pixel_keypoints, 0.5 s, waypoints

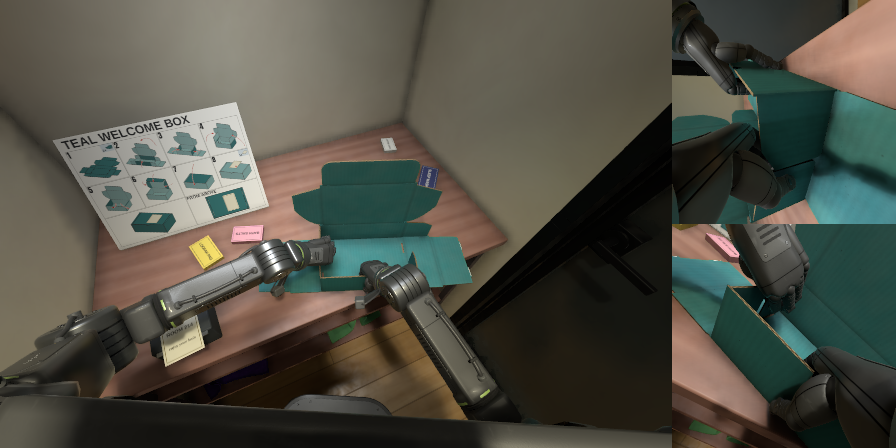R 74 158 710, -8 64 76, -24 -75 61, 0, tips 14 35 103, 17 45 104, 5 43 104, -10 40 101, -24 42 92. L -43 71 743, -8 -12 99, -99 -6 -8, 0, tips 12 -37 102, 17 -48 105, 3 -47 102, -10 -47 101, -23 -46 92. Base. Head 3 54. Camera 1505, 0 -58 -81

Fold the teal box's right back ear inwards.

R537555508530600506527589507t505538473i499479488m499489493r501496498l500500500 L490565534484547529492547529t502488495i500508496m500502501r500499499l500499500 B500500501
